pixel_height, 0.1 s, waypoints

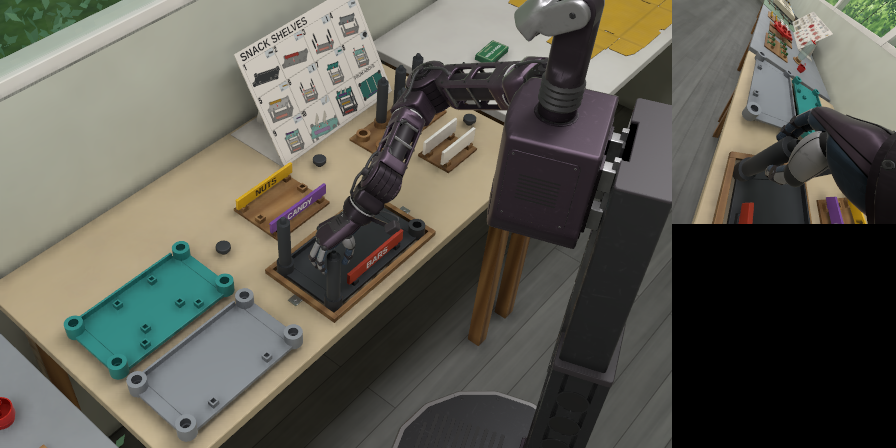R 4 1270 1142, -2 100 -1, -93 -2 -36, 34, tips 12 16 104, 20 63 106, 6 63 105, -9 34 51, -18 33 47. Base. Camera 1405, 0 71 70, 100 -1 0

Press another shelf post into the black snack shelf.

R333259146499500500501t499500500i499502500m500501500r500499503l500500501 B500500500
